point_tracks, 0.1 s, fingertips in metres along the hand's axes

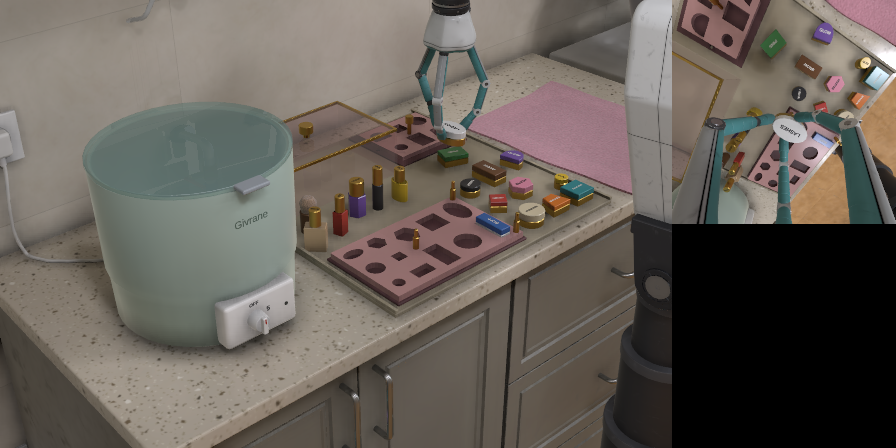R 185 -162 1686, 3 86 52, 63 39 -67, 34, tips 0 -22 198, 21 12 199, -21 12 199. Base. Camera 879, -4 -86 -51
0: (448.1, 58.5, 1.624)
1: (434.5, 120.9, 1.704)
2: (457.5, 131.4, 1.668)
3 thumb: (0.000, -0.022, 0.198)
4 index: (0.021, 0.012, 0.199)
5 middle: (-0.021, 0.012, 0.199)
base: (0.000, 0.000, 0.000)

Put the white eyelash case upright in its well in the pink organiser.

0: (455.1, 90.7, 1.600)
1: (444.4, 154.3, 1.675)
2: (461.6, 162.5, 1.648)
3 thumb: (0.000, -0.009, 0.194)
4 index: (0.001, 0.002, 0.192)
5 middle: (-0.001, 0.004, 0.192)
